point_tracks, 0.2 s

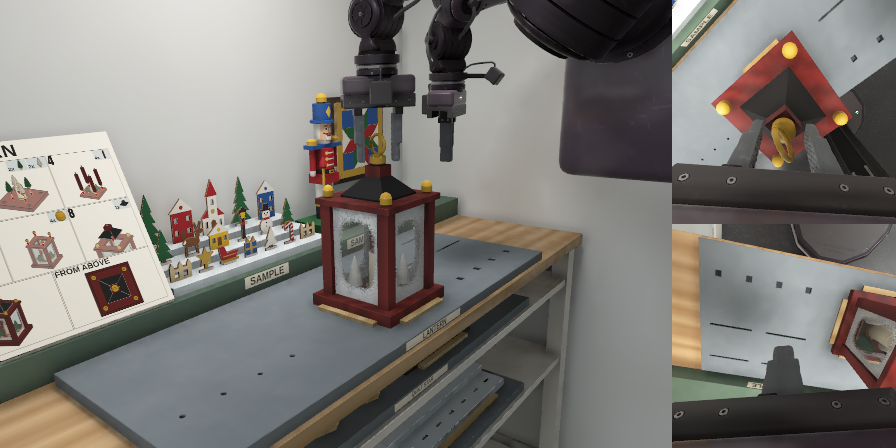R 210 -131 1058, 3 97 25, -42 24 -87, 0. L 68 -112 888, 3 97 25, 100 -5 8, 44. Base. Camera 391, -3 -97 -26
0: (446.7, 89.3, 1.027)
1: (446.7, 153.4, 1.066)
2: (444.1, 154.8, 1.049)
10: (376.1, 75.2, 0.858)
11: (397.2, 151.9, 0.891)
12: (357.3, 153.7, 0.886)
base: (0.000, 0.000, 0.000)

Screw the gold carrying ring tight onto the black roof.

10: (376.6, 75.2, 0.859)
11: (393.3, 151.0, 0.905)
12: (360.9, 154.7, 0.872)
